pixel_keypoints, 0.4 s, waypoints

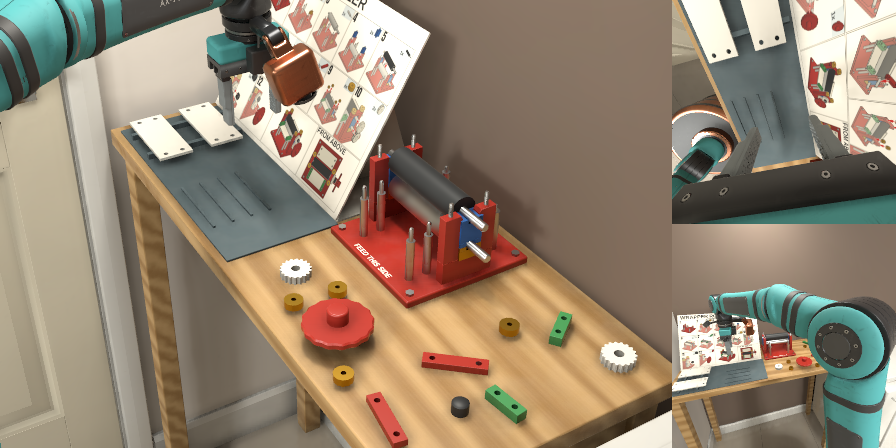R -124 -169 1498, 1 83 56, 87 -28 41, 65. Base. Camera 837, 0 -82 -57

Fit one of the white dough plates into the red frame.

R338212558318329556372308557 B500500500
